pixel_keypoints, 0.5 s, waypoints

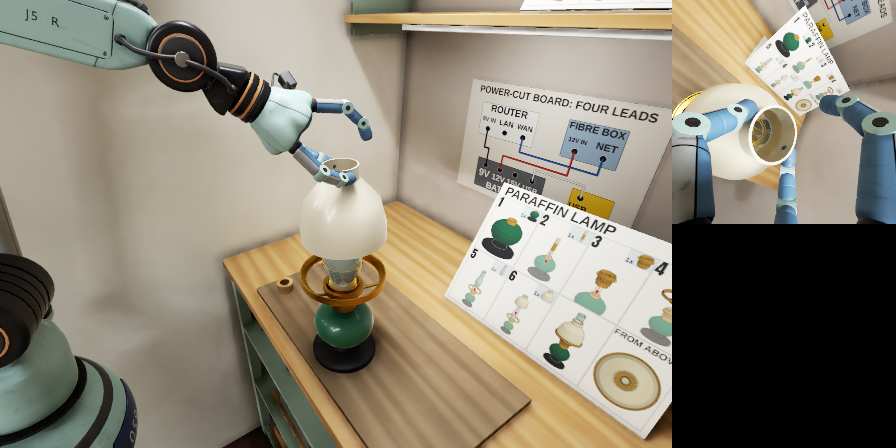R 13 -97 561, 76 40 51, 55 1 -83, 66, tips 0 -38 147, 41 24 147, -30 23 147. Camera 613, -2 -86 -50

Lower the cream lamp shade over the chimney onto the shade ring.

R443362518495426506522420530t500510497i500500500m509489497
